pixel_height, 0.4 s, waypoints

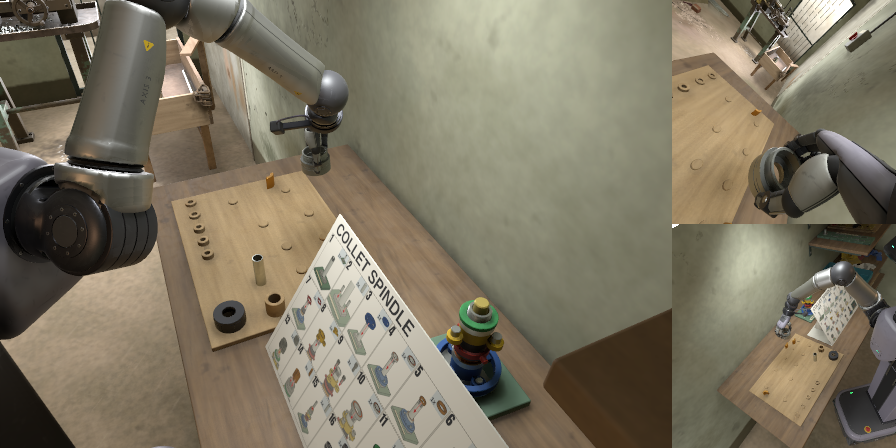R -46 487 813, 0 100 0, -16 0 99, 50, tips 13 9 105, 18 72 106, 3 71 105, -10 66 102. Base. Camera 730, -1 62 78, 100 1 0

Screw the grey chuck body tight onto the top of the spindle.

R314158244500500500485t501518498i500489499m500494499r500499500 B571515373
